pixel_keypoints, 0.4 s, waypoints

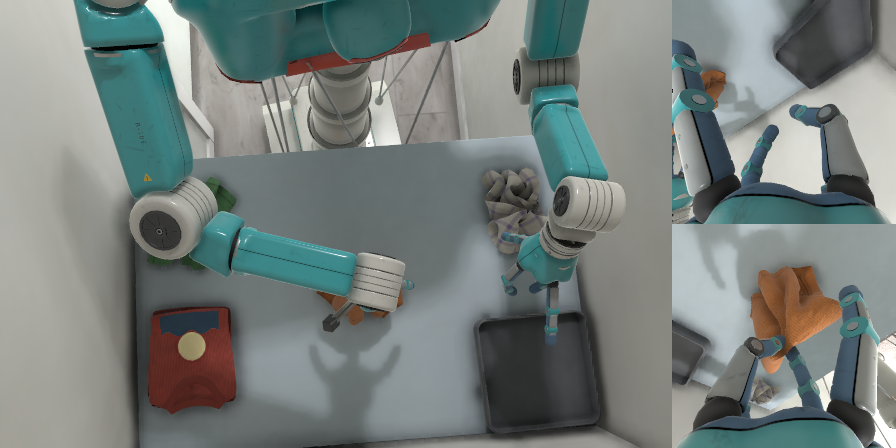R 53 106 946, -1 13 99, 1 -99 13, 0, tips 0 -6 123, 76 0 122, 0 8 125, -75 0 122. L 304 104 877, -11 61 79, 98 -6 19, 22, tips 0 17 123, 96 0 109, 0 -18 123, -96 0 109. Base. Camera 1932, 0 -13 -99

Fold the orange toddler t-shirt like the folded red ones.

R534587501529596501529582500t500533469i500500500m500456447r500500500 L718530501i499500501m500500500r500500500 B500500500
